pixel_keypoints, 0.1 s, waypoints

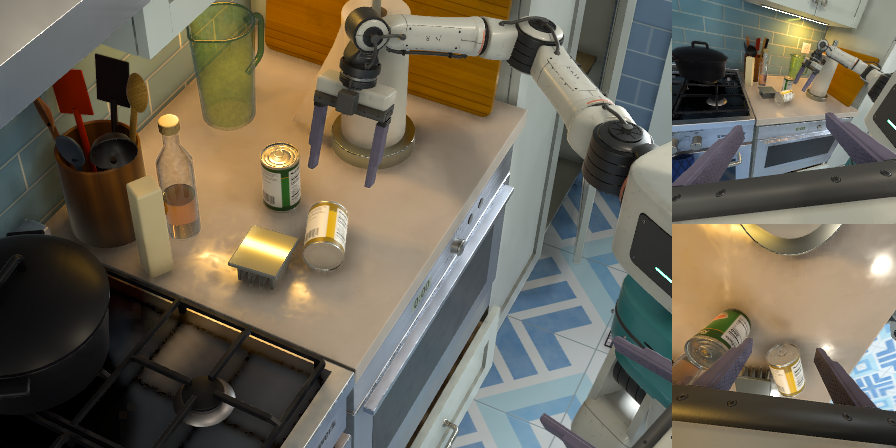R 10 -95 1954, -16 86 48, 91 32 -28, 97. L 319 205 1418, -56 -35 75, 70 -68 21, 128. Camera 1399, 0 -71 -70

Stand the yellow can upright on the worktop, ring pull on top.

R509344497468428492531452496 L822808500
